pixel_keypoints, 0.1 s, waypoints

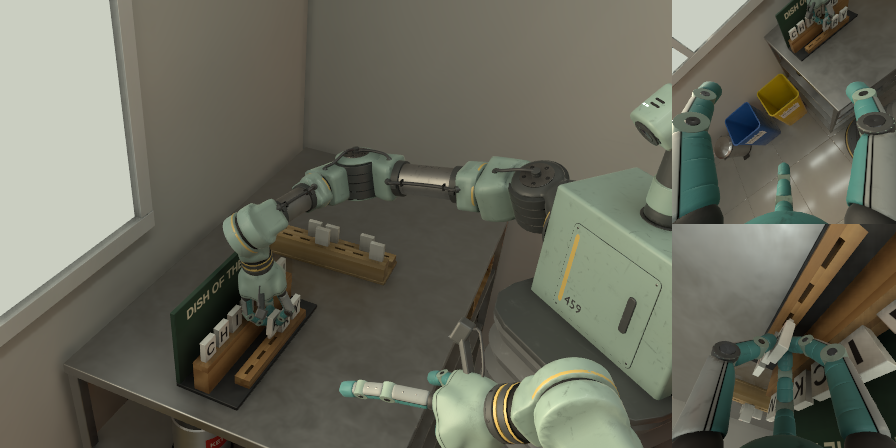R -129 184 1365, 9 73 68, -90 -23 37, 10, tips 0 -18 147, 10 6 146, -7 6 145. L 77 230 812, -62 24 75, 61 -44 66, 142, tips 0 82 147, 71 -41 147, -71 -41 147. Base. Camera 991, 6 -84 -54

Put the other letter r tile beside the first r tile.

R424577504439642503430638501t500506497i499496499m503496498 L641782500599728500523853500
